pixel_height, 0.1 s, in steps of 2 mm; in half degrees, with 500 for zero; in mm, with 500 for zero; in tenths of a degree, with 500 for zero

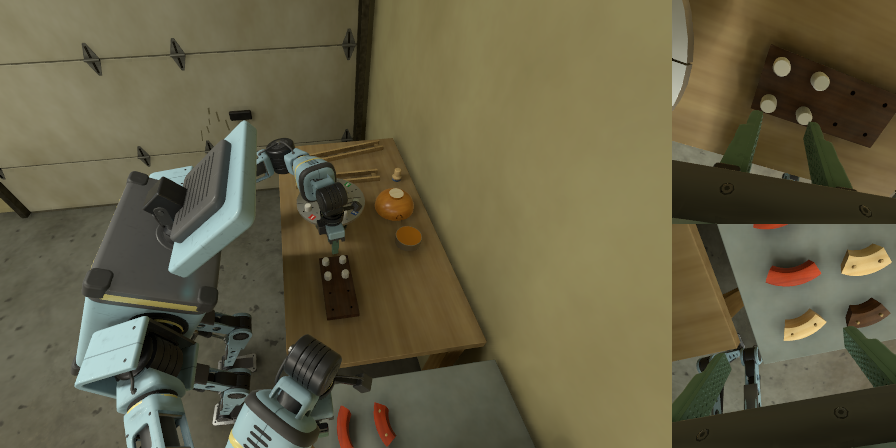R -37 744 184, 1 100 0, 15 0 -99, 110. L -13 826 657, 1 100 0, 27 0 -96, 41. Base. Camera 1769, 0 74 67, 100 0 0

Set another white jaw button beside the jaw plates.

R319398513 L328257454499500500500 B500500500
